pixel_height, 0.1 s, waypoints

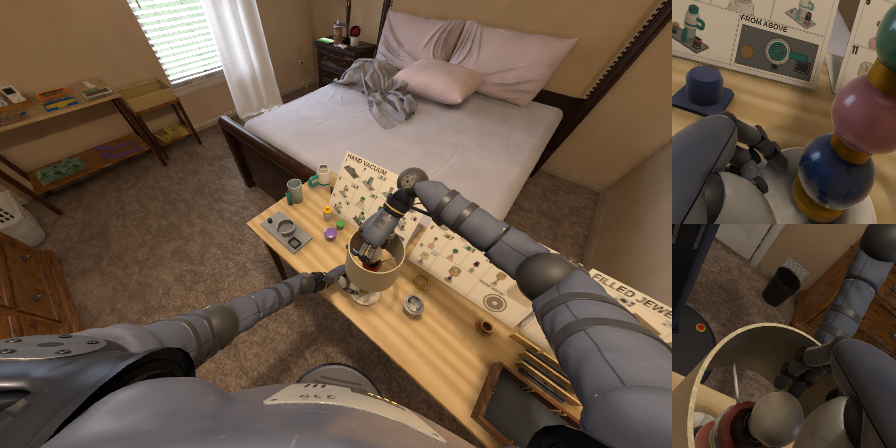R 113 562 330, 0 100 0, -77 0 -64, 53, tips 15 12 124, 24 81 126, 6 80 125, -10 40 66, -22 39 59. L 81 818 342, 74 63 -26, -34 0 -94, 33, tips 18 -14 125, 17 -80 125, 6 -43 73, -9 -41 65, -22 -39 58. Base. Camera 857, 0 79 61, 100 0 0

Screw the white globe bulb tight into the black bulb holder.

R374251296500460499489t500507500i500493500m500494500r500500500l500500500 L356284035500502501505t497503500i498496500m500500500r500500499l500500500 B500500500
